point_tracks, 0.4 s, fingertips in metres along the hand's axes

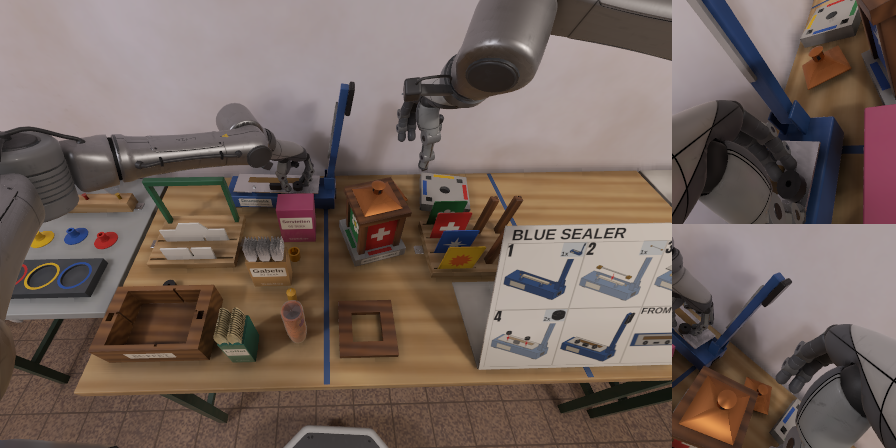R 136 -133 538, 0 63 77, -15 -77 63, 64, tips 12 11 134, 26 91 135, 7 91 136, -11 43 71. L -107 -108 829, -1 64 76, -78 47 -41, 32, tips 15 -28 134, 26 -76 136, 7 -75 135, -11 -43 66. Base. Head 2 50. Camera 654, 0 -64 -77
0: (430.0, 77.5, 0.445)
1: (421.0, 161.8, 0.512)
2: (406.3, 132.3, 0.564)
3 thumb: (0.012, 0.011, 0.134)
4 index: (0.026, 0.091, 0.135)
5 middle: (0.007, 0.091, 0.136)
6 ring: (-0.011, 0.043, 0.071)
10: (290.7, 145.2, 0.737)
11: (286.8, 186.8, 0.818)
12: (303.0, 178.8, 0.839)
13 thumb: (0.015, -0.028, 0.134)
14 index: (0.026, -0.076, 0.136)
15 middle: (0.007, -0.075, 0.135)
16 ring: (-0.011, -0.043, 0.066)
base: (0.000, 0.000, 0.000)
head: (0.041, 0.878)

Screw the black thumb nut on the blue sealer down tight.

0: (429.4, 77.4, 0.445)
1: (420.7, 161.9, 0.511)
2: (405.9, 132.2, 0.564)
3 thumb: (0.012, 0.010, 0.134)
6 ring: (-0.011, 0.043, 0.070)
10: (291.2, 146.0, 0.735)
11: (293.8, 189.9, 0.811)
12: (298.2, 176.9, 0.844)
13 thumb: (0.015, -0.027, 0.134)
14 index: (0.026, -0.075, 0.136)
15 middle: (0.007, -0.074, 0.135)
16 ring: (-0.011, -0.043, 0.070)
